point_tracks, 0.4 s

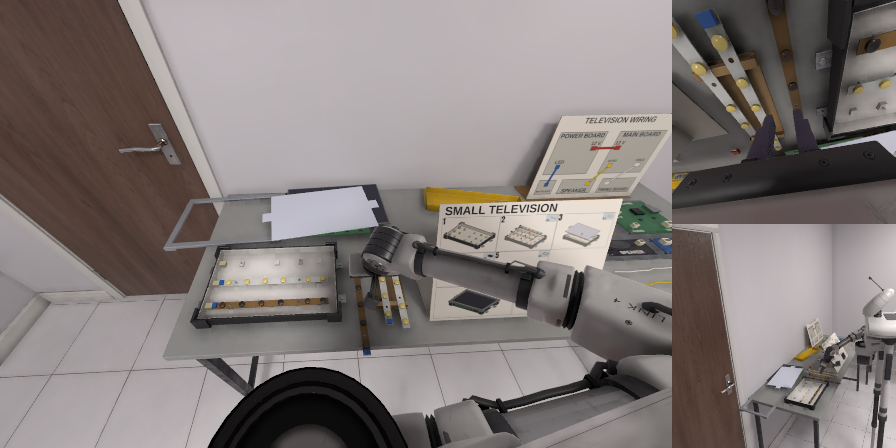R 84 129 646, -1 38 92, -100 3 -3, 26. Base. Camera 626, 0 -70 -72
0: (374.7, 261.7, 0.535)
1: (375.9, 272.3, 0.647)
2: (358.4, 272.9, 0.645)
base: (0.000, 0.000, 0.000)

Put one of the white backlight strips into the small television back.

0: (393.1, 254.6, 0.550)
1: (391.5, 266.4, 0.661)
2: (374.4, 266.7, 0.660)
